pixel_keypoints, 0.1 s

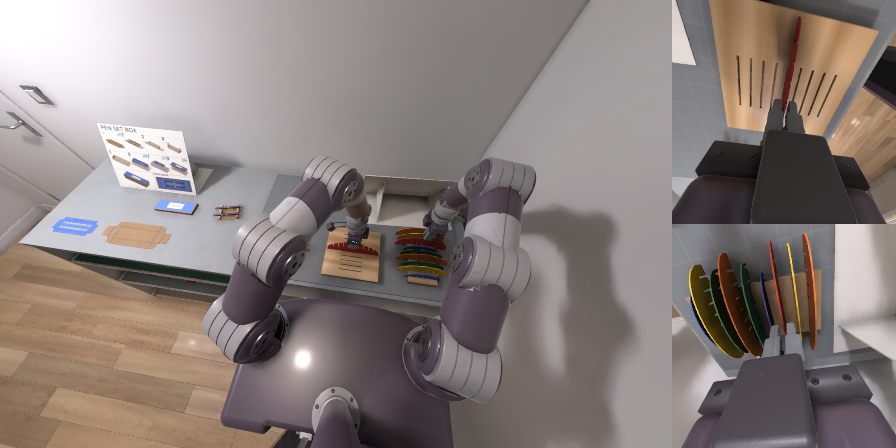R 360 45 876, 0 55 84, 15 -83 54, 10. L 68 79 872, 0 54 84, -16 83 -54, 8. Base. Camera 872, 0 -55 -84

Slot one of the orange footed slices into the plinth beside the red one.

R602490500591521500590511500 L519503494516535491517521499 B500500500
